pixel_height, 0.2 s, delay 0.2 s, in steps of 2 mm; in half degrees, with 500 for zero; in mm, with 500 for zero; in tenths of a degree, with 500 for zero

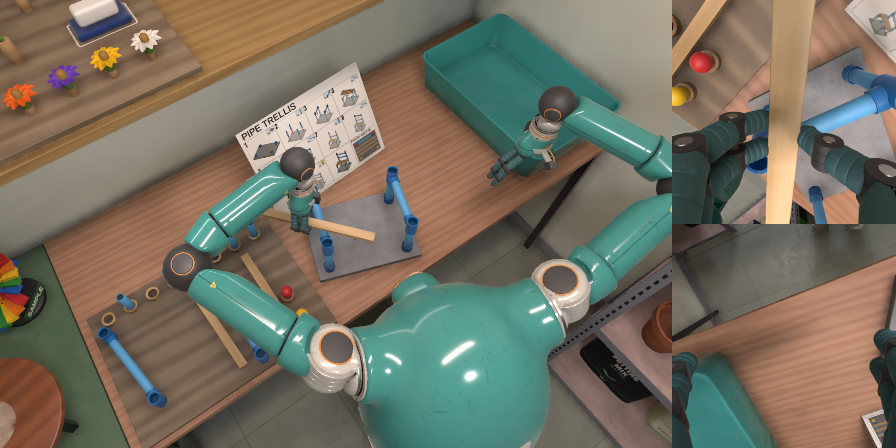R 431 995 692, 0 100 0, -96 0 -27, 126, tips 0 -75 146, 12 74 147, -12 74 147. L -103 1048 589, 0 100 0, 25 0 97, 17, tips 0 17 144, 12 -16 146, -12 -17 146. Base. Camera 2093, -2 88 48, 100 3 0

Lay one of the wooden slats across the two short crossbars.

R521169549500500500500 L331196522501464501485t500478490i500520492m500519492 B500500500
